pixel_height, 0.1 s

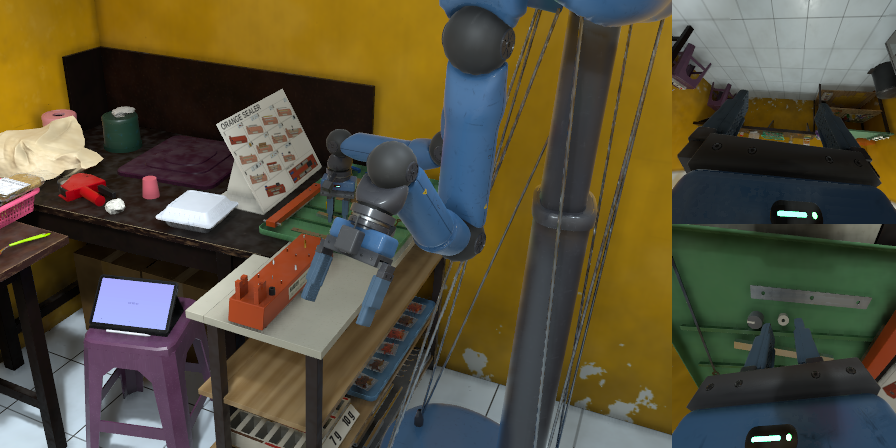R 21 876 1788, -1 100 0, -98 -1 18, 30. L 12 577 883, -35 82 -44, 78 0 -62, 94. Base. Camera 932, 1 45 89, 100 -2 0

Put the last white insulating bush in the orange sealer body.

R337218053500500500500 B500500500
